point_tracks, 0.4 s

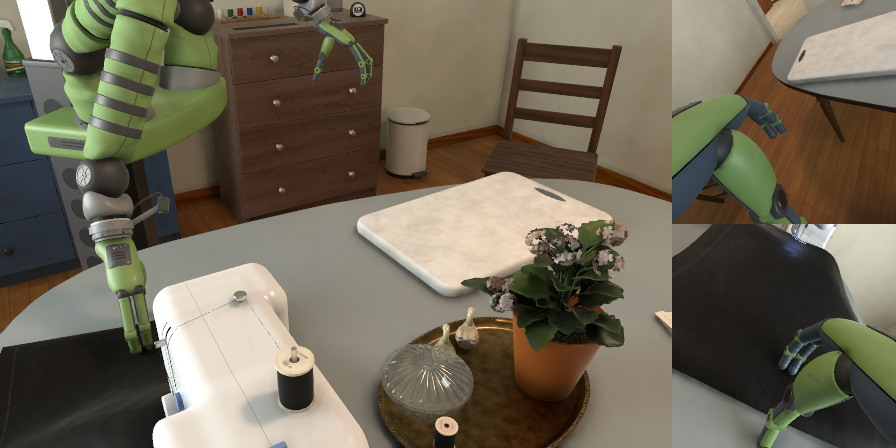R -323 168 884, 0 86 51, 33 48 -81, 79, tips 15 -6 144, 23 88 143, 6 88 143. L 8 -395 1449, 0 87 49, -96 -13 24, 118, tips 15 27 141, 23 -110 144, 6 -110 144. Camera 595, 0 -87 -49
0: (125.9, 265.0, 0.823)
1: (139.5, 306.3, 0.924)
2: (141.4, 344.1, 0.844)
3: (0.015, -0.006, 0.144)
4: (0.023, 0.088, 0.143)
5: (0.006, 0.088, 0.143)
10: (338.1, 31.9, 1.390)
11: (314.0, 76.4, 1.466)
12: (362.8, 79.8, 1.433)
13: (0.015, 0.027, 0.141)
14: (0.023, -0.110, 0.144)
15: (0.006, -0.110, 0.144)

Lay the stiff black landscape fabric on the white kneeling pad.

0: (127.3, 270.2, 0.829)
1: (140.3, 310.6, 0.931)
2: (142.9, 348.8, 0.850)
3: (0.015, -0.007, 0.143)
4: (0.023, 0.089, 0.144)
5: (0.006, 0.090, 0.144)
10: (338.0, 31.9, 1.391)
11: (314.0, 76.4, 1.467)
12: (362.7, 79.8, 1.433)
